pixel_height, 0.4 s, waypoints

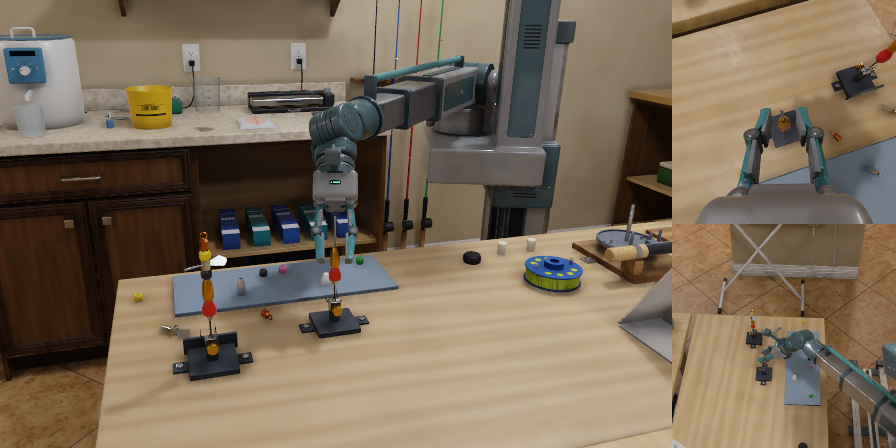R 1 366 842, 0 72 -69, -100 0 0, 32. Base. Camera 496, 0 35 94, 100 -1 0

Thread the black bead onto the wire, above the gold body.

R333241135500501500500
